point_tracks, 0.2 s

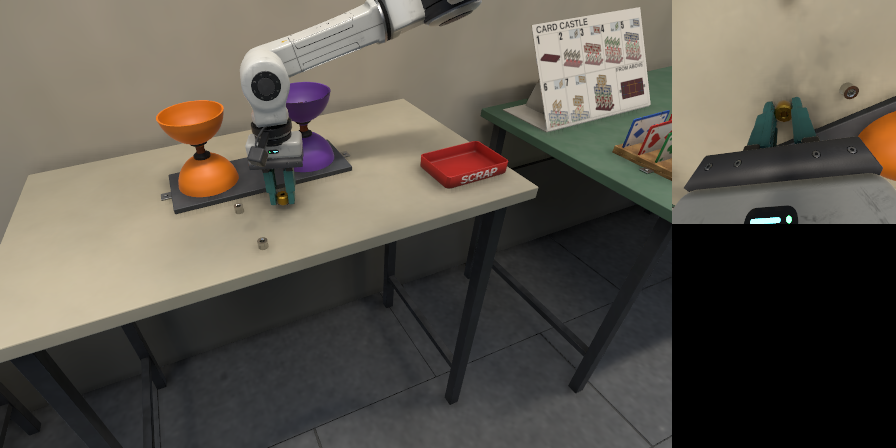R -103 -54 791, 5 79 61, -100 6 1, 24. Base. Camera 461, -5 -79 -61
0: (272.7, 137.7, 0.718)
1: (292.9, 194.2, 0.791)
2: (270.2, 195.6, 0.791)
base: (0.000, 0.000, 0.000)

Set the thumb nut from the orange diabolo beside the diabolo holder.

0: (273.6, 142.4, 0.724)
1: (296.6, 197.9, 0.797)
2: (268.0, 199.6, 0.797)
